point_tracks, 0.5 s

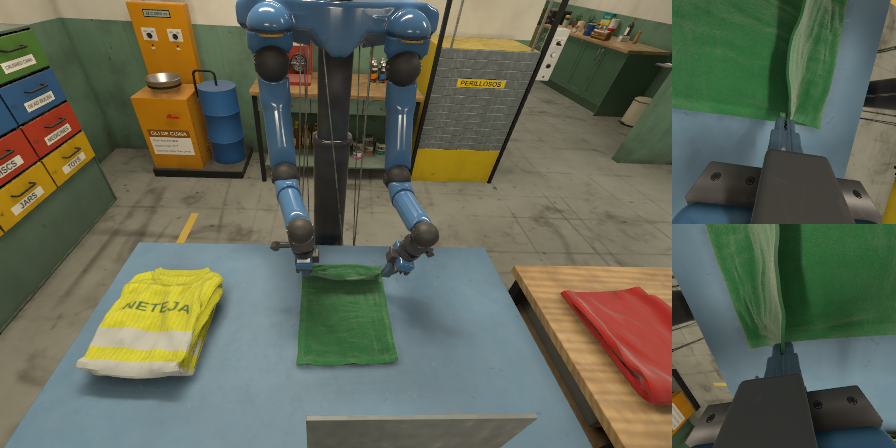R -98 160 1048, 1 63 78, 3 78 -63, 4. L 169 163 1052, -38 59 71, -3 -78 63, 2. Base. Camera 1690, 5 -76 -65
0: (302.6, 250.7, 0.955)
1: (305.8, 267.8, 1.056)
2: (305.6, 274.0, 1.041)
10: (404.6, 252.8, 0.967)
11: (384.9, 268.7, 1.059)
12: (385.8, 274.5, 1.045)
base: (0.000, 0.000, 0.000)

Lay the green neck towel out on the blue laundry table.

0: (302.3, 265.7, 0.947)
1: (305.6, 279.0, 1.053)
2: (305.4, 286.2, 1.038)
10: (405.5, 268.8, 0.960)
11: (385.2, 281.6, 1.055)
12: (385.9, 287.3, 1.043)
